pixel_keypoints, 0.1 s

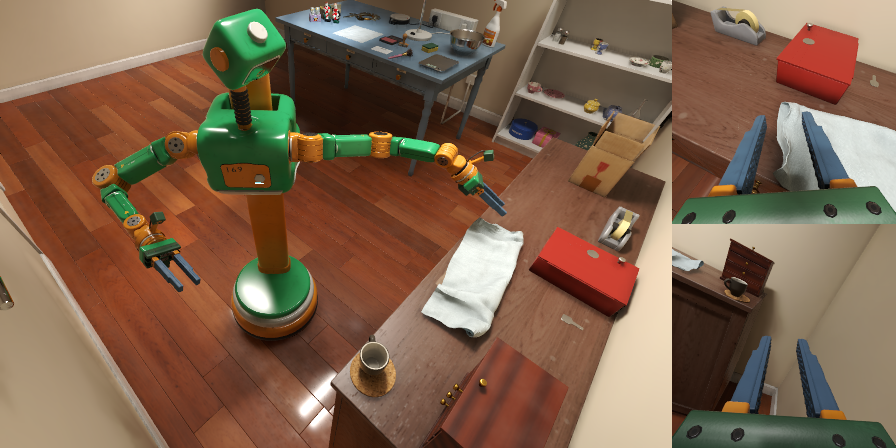R -339 133 769, 73 54 -41, -61 24 -76, 30. L 484 -49 993, 75 64 16, -28 53 -80, 42. Camera 1554, 5 -69 -72

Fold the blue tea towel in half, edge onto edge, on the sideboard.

R324540500 L632423474661475476658455482
